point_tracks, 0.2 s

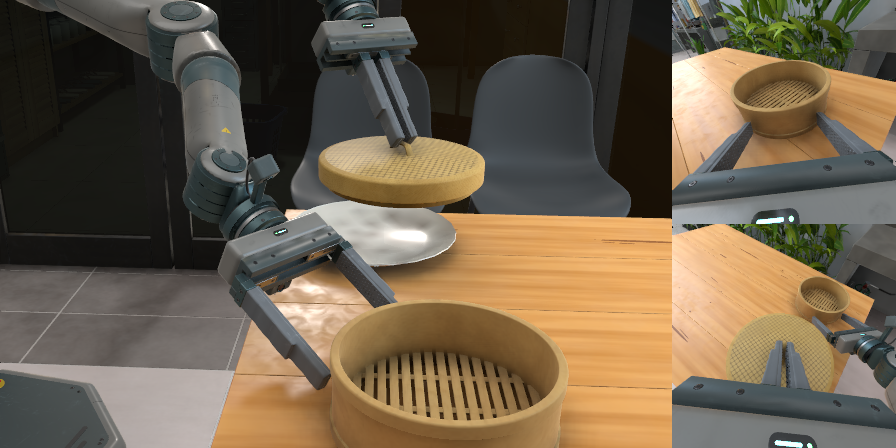R 83 -115 969, 32 89 -32, -89 17 -43, 8. L 28 126 772, 63 66 -41, -70 26 -66, 119. Camera 1194, 0 -93 -38
0: (368.4, 55.7, 1.007)
1: (409.4, 131.8, 0.975)
2: (391.0, 134.4, 0.963)
10: (290.9, 266.1, 0.821)
11: (313.3, 374.0, 0.726)
12: (406.5, 322.9, 0.818)

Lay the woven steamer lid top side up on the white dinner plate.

0: (348.1, 77.3, 1.073)
1: (387.0, 148.9, 1.043)
2: (371.3, 151.5, 1.031)
10: (290.9, 266.3, 0.820)
11: (313.4, 374.3, 0.726)
12: (406.5, 323.1, 0.818)
